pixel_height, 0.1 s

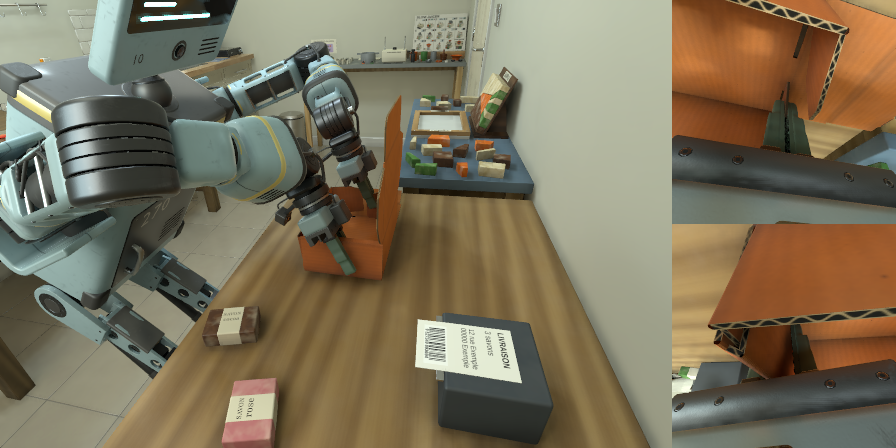R 6 406 539, 44 86 -27, 25 17 95, 17. L 65 393 757, 39 92 -11, 24 1 97, 2. Base. Camera 438, -3 51 86, 100 5 0

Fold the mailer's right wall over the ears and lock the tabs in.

R350265027496501499493 L371204038501502501498 B500500500
